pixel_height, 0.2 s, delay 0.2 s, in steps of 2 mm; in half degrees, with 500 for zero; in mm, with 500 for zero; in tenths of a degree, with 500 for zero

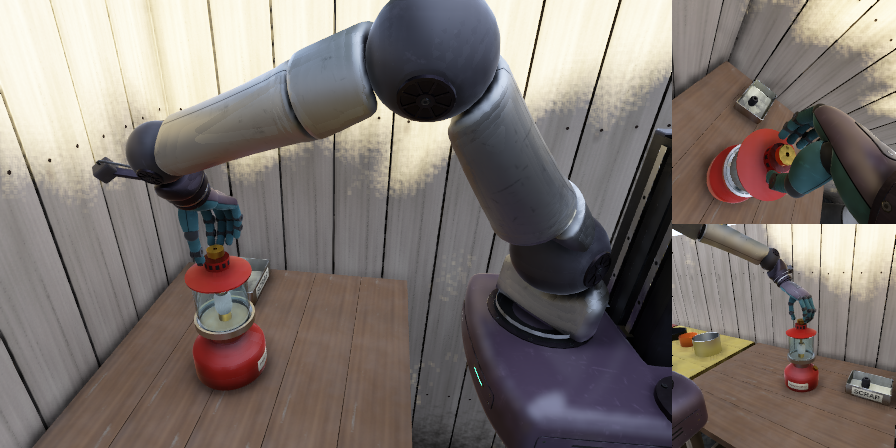R -219 361 603, 0 100 1, 11 0 99, 47, tips 15 16 124, 21 77 126, 4 78 125, -13 78 122, -27 80 109. Base. Camera 1457, 0 46 89, 100 -1 0

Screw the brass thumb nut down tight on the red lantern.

R205227569500494500513t500493500i500507500m500507500r500507500l500505500
